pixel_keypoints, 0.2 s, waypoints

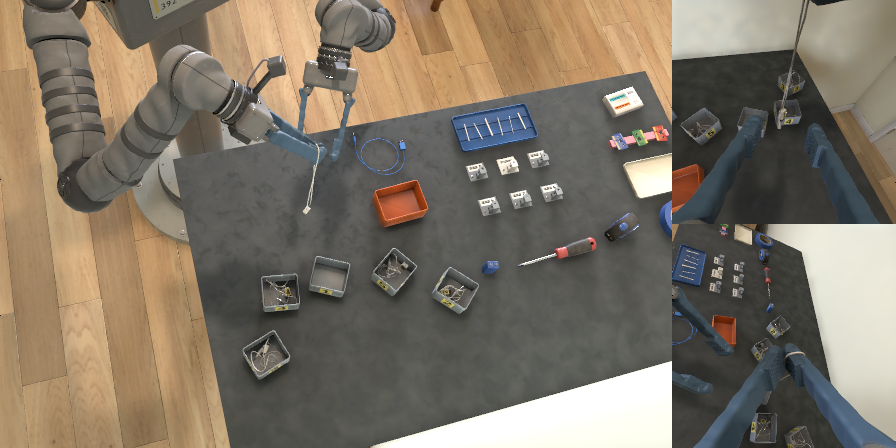R -35 -123 1106, 74 39 55, 29 55 -78, 0. L -36 -145 1245, -18 95 26, -98 -18 -4, 50. Camera 2226, 10 -34 -93

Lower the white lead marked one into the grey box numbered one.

R424336502477389500480395500 L492295500
